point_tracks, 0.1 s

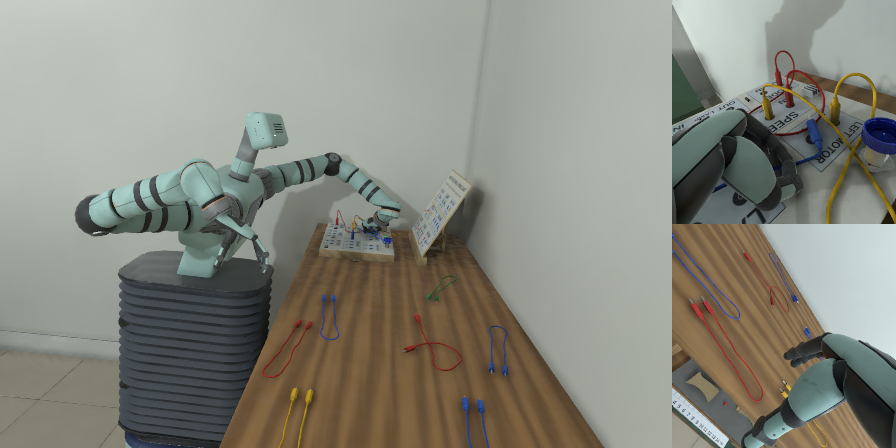R -203 91 1077, -9 99 9, 99 10 -4, 81, tips 13 -10 103, 18 89 104, 3 90 105. L 148 43 2091, 15 69 71, 93 15 -34, 0, tips 15 -30 90, 17 -39 91, 6 -37 57. Base. Camera 543, 7 -97 -23
0: (243.7, 209.5, 1.066)
1: (215.9, 263.4, 1.079)
2: (262.8, 268.2, 1.075)
3: (0.013, -0.010, 0.103)
4: (0.018, 0.089, 0.104)
5: (0.003, 0.090, 0.105)
10: (367.9, 212.9, 2.005)
11: (373.4, 233.8, 2.087)
12: (368.7, 233.0, 2.094)
13: (0.015, -0.030, 0.090)
14: (0.017, -0.039, 0.091)
15: (0.006, -0.037, 0.057)
base: (0.000, 0.000, 0.000)

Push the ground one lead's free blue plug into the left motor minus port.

0: (243.9, 209.3, 1.067)
1: (216.1, 263.2, 1.079)
2: (262.9, 268.0, 1.075)
10: (367.3, 213.4, 2.001)
11: (372.7, 234.3, 2.083)
12: (368.1, 233.5, 2.090)
13: (0.018, -0.053, 0.075)
14: (0.022, -0.021, 0.072)
15: (0.006, -0.037, 0.054)
